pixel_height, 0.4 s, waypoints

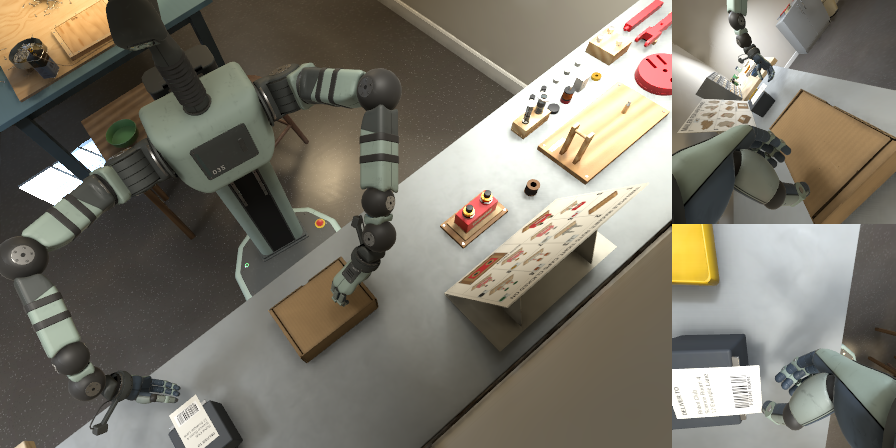R -553 1083 125, 88 44 -15, -40 88 24, 27, tips 12 20 104, 18 59 105, 3 59 105, -10 59 102. L -120 1031 362, 0 100 -1, 80 0 60, 39, tips 13 -13 104, 18 -65 105, 3 -65 105, -11 -66 102. Base. Camera 1170, -13 88 46, 99 15 0

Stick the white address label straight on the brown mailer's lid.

R174398085500500500499t500501500i500499500m500499500r500498500 L349287138499501500501t500501500i500500500m500500500r500500500 B500500500
